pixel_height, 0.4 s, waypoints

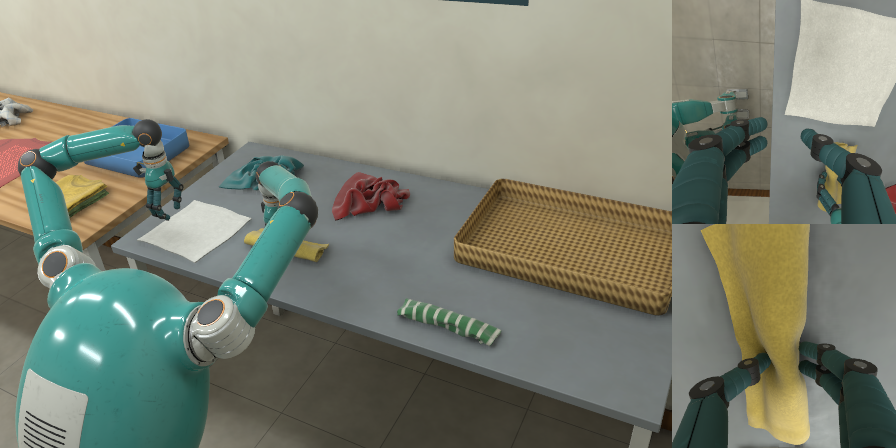R -267 1131 1583, 0 100 2, -50 2 -87, 30, tips 0 -23 145, 12 24 147, -12 24 147. L -554 969 1557, 1 100 1, 49 -1 87, 36, tips 0 27 146, 12 -26 147, -12 -26 147. Base. Camera 1153, -5 56 82, 100 10 0

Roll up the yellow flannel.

R281242022500500500495t500503500i500497499m500498500 L169208184500500500501t500500500i500500500m500500500 B500500500
